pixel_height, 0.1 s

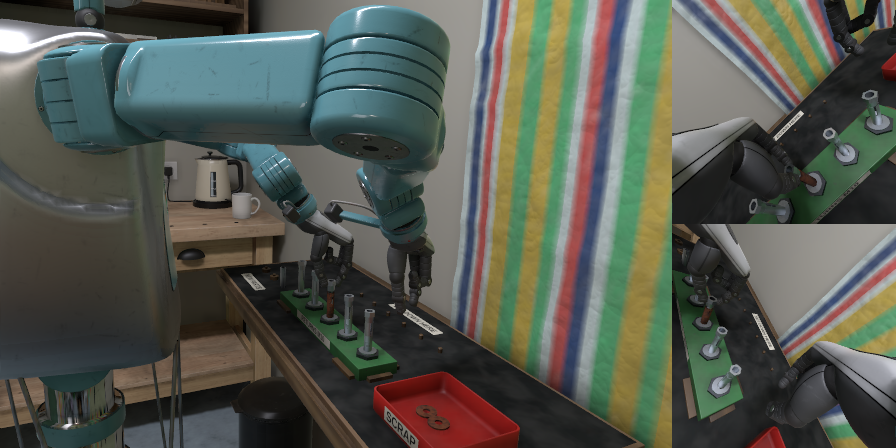R 121 276 738, 1 100 0, 57 0 82, 13, tips 15 27 125, 15 67 126, 7 43 74. L 4 305 916, 0 100 0, -92 0 -39, 4, tips 15 -33 124, 17 -59 125, 6 -45 63. Base. Camera 422, 1 21 98, 100 -4 0

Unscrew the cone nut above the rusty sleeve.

R407300146500500500501t500500500i500500500m500500500 L330279117501454500496t501489497i501509497m500500500 B500500500
